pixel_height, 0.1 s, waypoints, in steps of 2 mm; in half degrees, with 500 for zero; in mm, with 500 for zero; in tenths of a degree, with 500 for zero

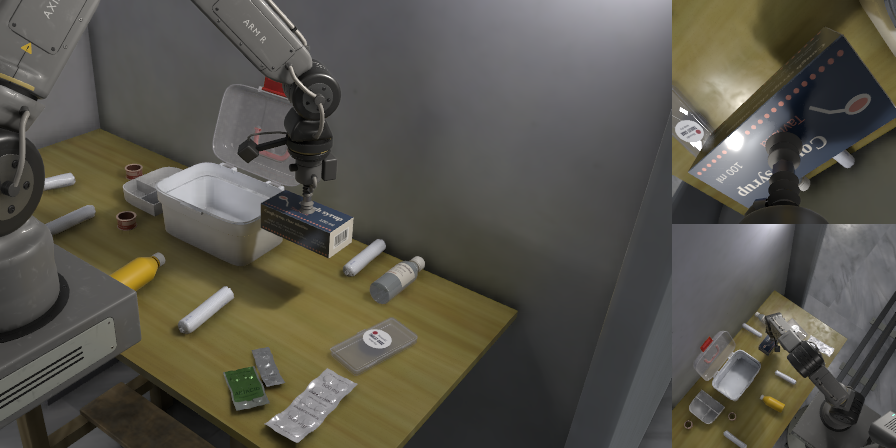R -15 543 957, 0 100 0, -41 0 91, 0. Base. Camera 1443, 3 51 86, 100 -6 0

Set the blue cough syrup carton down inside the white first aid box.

R305202455499500501500
